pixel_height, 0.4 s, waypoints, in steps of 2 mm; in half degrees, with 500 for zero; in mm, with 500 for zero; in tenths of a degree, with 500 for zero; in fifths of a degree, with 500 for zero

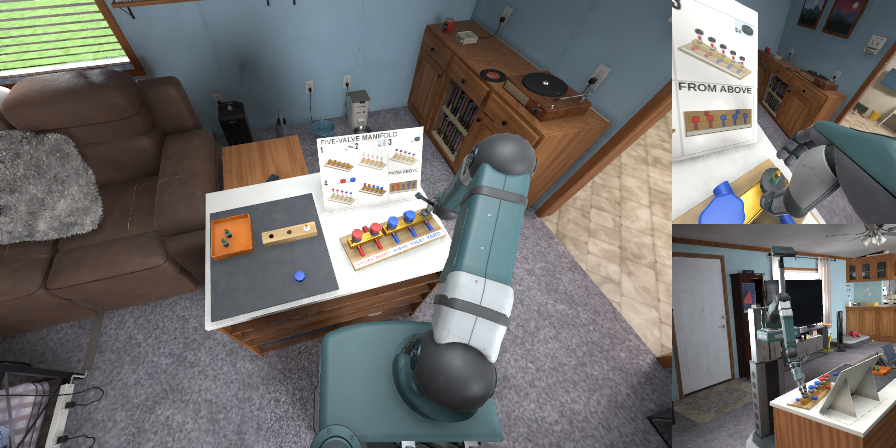R 354 838 631, -24 94 23, 69 0 72, 49, tips 15 15 124, 24 79 126, 6 79 126. Base. Head 0 56. Camera 1744, 0 83 56, 100 0 0

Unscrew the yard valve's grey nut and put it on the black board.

R425212440515520513489t500506500i500493500m500494500 B500500500 E499500
